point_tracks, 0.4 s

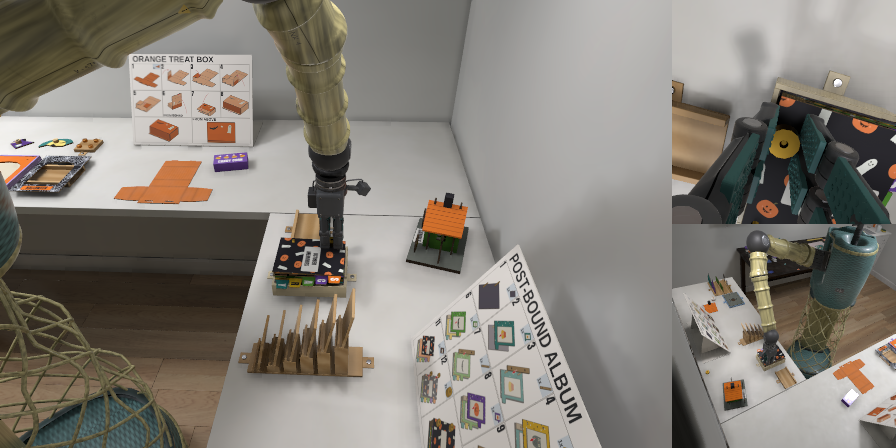R -10 31 1027, 1 78 63, -6 63 -78, 21. Base. Camera 1603, -1 -78 -63
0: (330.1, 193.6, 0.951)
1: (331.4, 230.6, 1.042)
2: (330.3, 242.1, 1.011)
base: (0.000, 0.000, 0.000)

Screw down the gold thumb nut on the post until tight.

0: (330.1, 193.7, 0.951)
1: (336.3, 232.0, 1.038)
2: (325.6, 240.6, 1.015)
